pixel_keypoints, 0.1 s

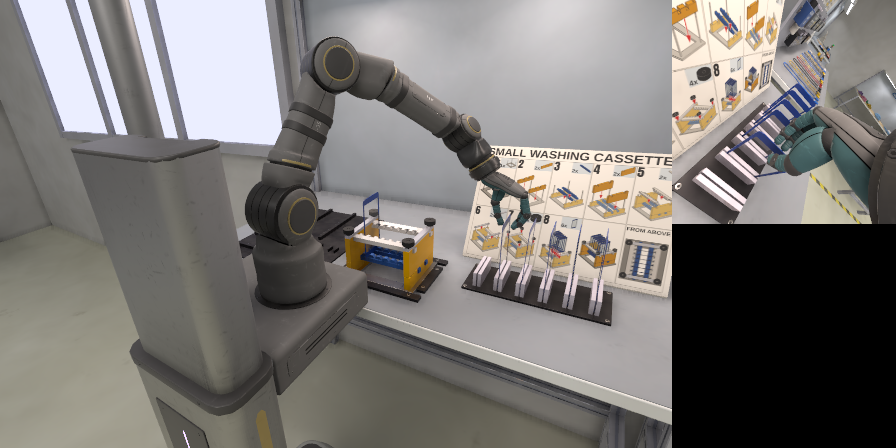R 372 -5 818, 8 92 39, 82 16 -54, 15, tips 13 26 104, 18 54 105, 4 54 105. Base. Camera 502, -8 -91 -40

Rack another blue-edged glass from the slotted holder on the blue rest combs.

R675415500664494496675496504t500508498i500494498m500494497 B500500500
